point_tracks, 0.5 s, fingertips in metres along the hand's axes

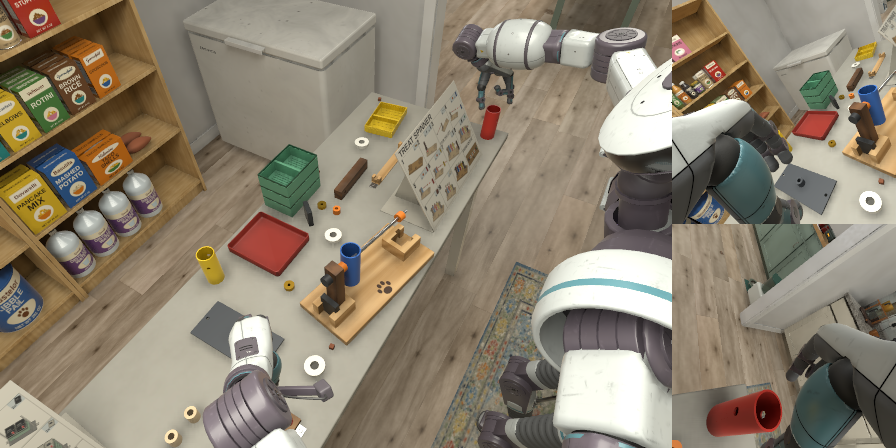R 570 -435 1590, 14 86 49, 97 -21 10, 56, tips 21 6 153, 21 110 155, 9 54 93. L -126 239 800, 1 47 88, 34 83 -45, 47, tips 21 -24 153, 33 -91 155, 9 -92 155. Base. Camera 1907, -6 -65 -76
0: (496.5, 66.0, 1.530)
1: (485.0, 102.8, 1.586)
2: (505.1, 98.8, 1.593)
3 thumb: (0.021, 0.006, 0.153)
4 index: (0.021, 0.110, 0.155)
5 middle: (0.009, 0.054, 0.093)
10: (253.3, 340.2, 0.694)
11: (269.8, 374.6, 0.785)
12: (259.7, 338.9, 0.815)
13 thumb: (0.021, -0.024, 0.153)
14 index: (0.033, -0.091, 0.155)
15 middle: (0.009, -0.092, 0.155)
base: (0.000, 0.000, 0.000)

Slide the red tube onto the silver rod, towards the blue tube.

0: (492.8, 76.6, 1.563)
1: (483.3, 111.9, 1.620)
2: (499.6, 108.6, 1.626)
3 thumb: (0.022, 0.015, 0.153)
4 index: (0.021, 0.101, 0.155)
5 middle: (0.009, 0.054, 0.092)
10: (253.2, 339.8, 0.695)
11: (269.7, 374.4, 0.786)
12: (259.5, 338.5, 0.815)
